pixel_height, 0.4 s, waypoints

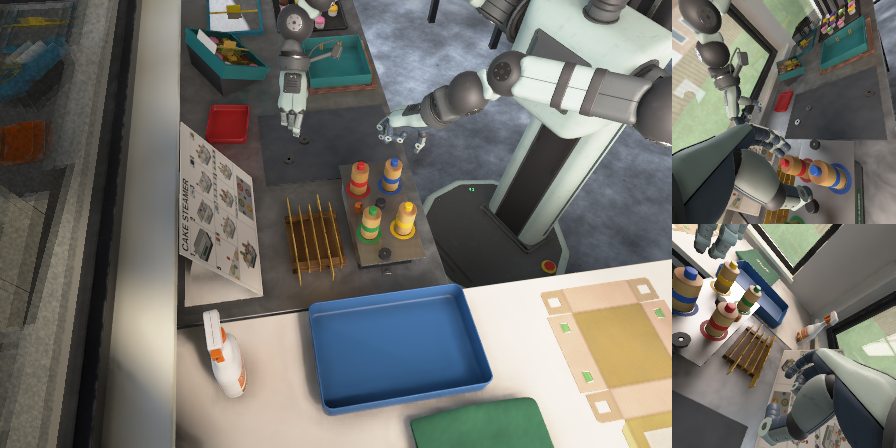R -51 730 754, 0 100 1, -7 1 -100, 24, tips 13 14 91, 13 64 92, 5 36 62, -8 34 56. L 161 702 686, 0 100 -1, 88 0 -48, 49, tips 13 -8 104, 20 -70 106, 5 -71 105, -8 -34 56. Base. Camera 929, 3 82 57, 100 -4 0

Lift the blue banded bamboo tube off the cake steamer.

R298125200500500500501t500500500i500500500m500500500r500500500 L400140226501501500501t500500500i500500500m500500500r500500499 B500500500
